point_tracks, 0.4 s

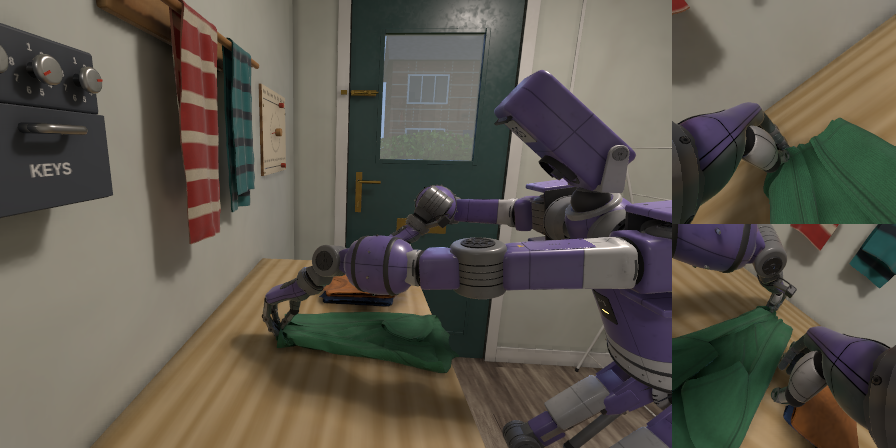R 149 139 927, -2 99 16, -100 -1 -3, 30, tips 14 24 125, 21 69 125, 4 70 125, -13 70 121. L -130 242 845, -13 95 28, 97 18 -16, 0, tips 13 -47 121, 18 -54 125, 3 -52 123, -13 -48 122. Base. Camera 449, 2 -98 -21
0: (393.9, 231.1, 0.908)
1: (401.5, 276.3, 0.928)
2: (382.3, 276.2, 0.926)
3: (0.014, 0.024, 0.125)
4: (0.021, 0.069, 0.125)
5: (0.004, 0.070, 0.125)
6: (-0.013, 0.070, 0.121)
10: (284.7, 278.9, 0.812)
11: (284.3, 325.5, 0.844)
12: (276.4, 323.6, 0.847)
13: (0.013, -0.047, 0.121)
14: (0.018, -0.054, 0.125)
15: (0.003, -0.052, 0.123)
16: (-0.013, -0.048, 0.122)
base: (0.000, 0.000, 0.000)

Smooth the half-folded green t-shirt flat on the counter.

0: (393.8, 231.2, 0.908)
1: (401.5, 276.4, 0.928)
2: (382.2, 276.3, 0.926)
3: (0.015, 0.024, 0.125)
5: (0.004, 0.070, 0.126)
10: (285.5, 279.9, 0.812)
11: (284.2, 326.3, 0.844)
12: (276.2, 324.3, 0.847)
13: (0.018, -0.066, 0.112)
14: (0.020, -0.036, 0.118)
15: (0.005, -0.047, 0.121)
